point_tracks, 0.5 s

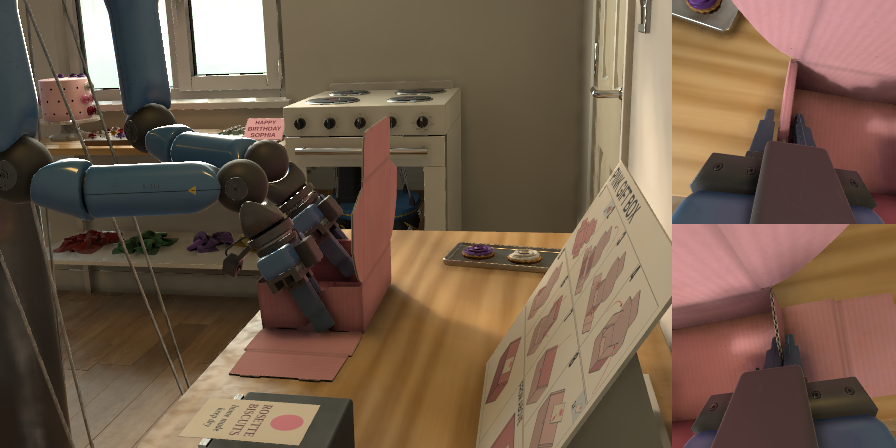R -18 136 1147, 52 85 10, -23 25 -94, 7. L 26 68 1354, 64 77 7, -24 29 -92, 28. Base. Camera 435, -4 -97 -25
0: (278.8, 247.3, 1.135)
1: (324.9, 315.2, 1.160)
2: (320.3, 321.9, 1.135)
10: (304.9, 208.7, 1.345)
11: (347.3, 268.1, 1.332)
12: (353.7, 258.5, 1.376)
base: (0.000, 0.000, 0.000)

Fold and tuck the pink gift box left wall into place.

0: (279.2, 256.9, 1.139)
1: (324.6, 325.4, 1.159)
2: (321.1, 330.6, 1.141)
10: (304.9, 212.0, 1.344)
11: (349.3, 270.1, 1.332)
12: (355.3, 260.0, 1.376)
